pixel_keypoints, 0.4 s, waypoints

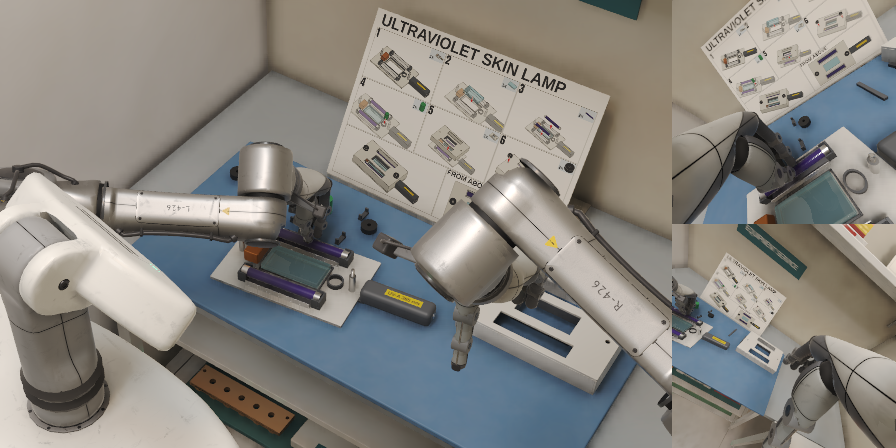R 164 110 1251, -2 72 70, 60 -55 58, 104, tips 9 -10 133, 25 112 135, 7 113 135, -11 113 131. L -41 12 1787, -2 72 70, -45 62 -65, 0, tips 17 -42 134, 25 -57 135, 7 -57 135, -11 -43 71. Base. Camera 1315, 2 -72 -70

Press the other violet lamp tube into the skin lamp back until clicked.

R658532500 L474428501t501492498i499506498m500505498r500500499 B500500500
